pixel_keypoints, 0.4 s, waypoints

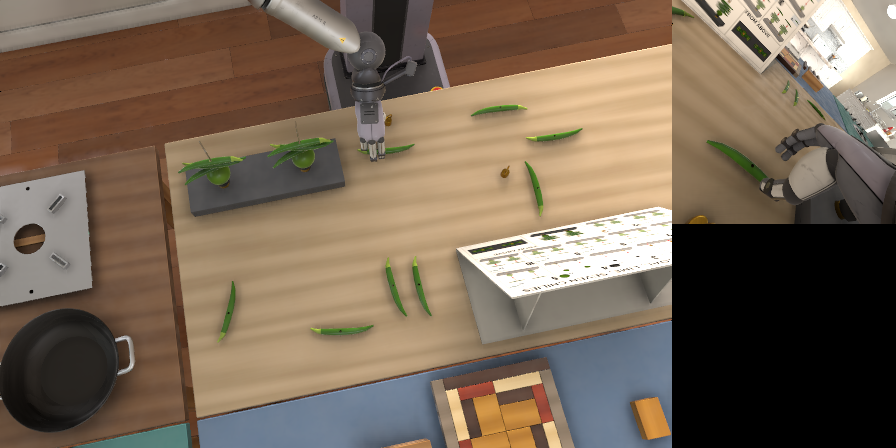R 85 -163 1167, 10 35 93, -1 94 -35, 35, tips 12 16 105, 20 63 105, 5 63 105, -9 34 56. Base. Camera 1109, -3 -31 -95

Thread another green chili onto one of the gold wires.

R536341518539373514539400518t500507500i500494500m500494500r500500500 B500500500
